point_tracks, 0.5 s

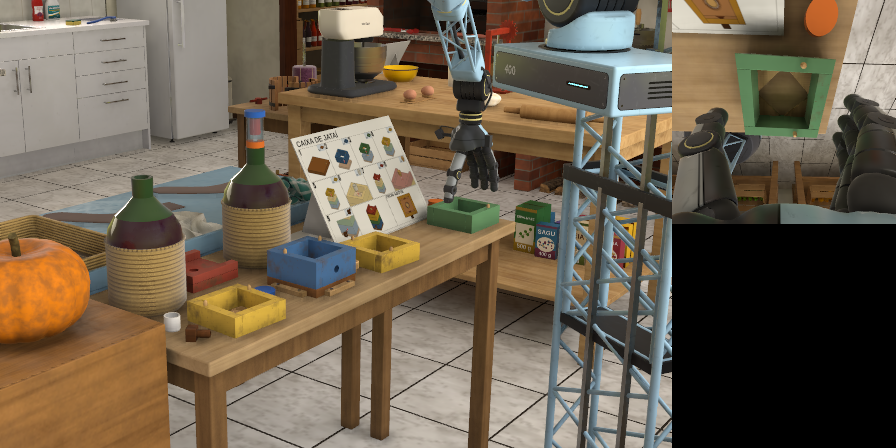R 350 -94 2647, 0 96 28, 63 -22 75, 152, tips 0 -90 176, 30 87 178, 0 87 178, -30 87 178. Base. Camera 752, 1 -96 -28
0: (468.4, 143.1, 2.614)
1: (448.8, 193.7, 2.583)
2: (483.3, 181.5, 2.712)
3: (0.000, -0.090, 0.176)
4: (0.030, 0.087, 0.178)
5: (0.000, 0.087, 0.178)
6: (-0.030, 0.087, 0.178)
base: (0.000, 0.000, 0.000)

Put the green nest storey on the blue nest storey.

0: (467.4, 149.0, 2.619)
1: (447.9, 199.7, 2.588)
2: (482.3, 187.0, 2.717)
3: (0.000, -0.089, 0.177)
4: (0.030, 0.087, 0.179)
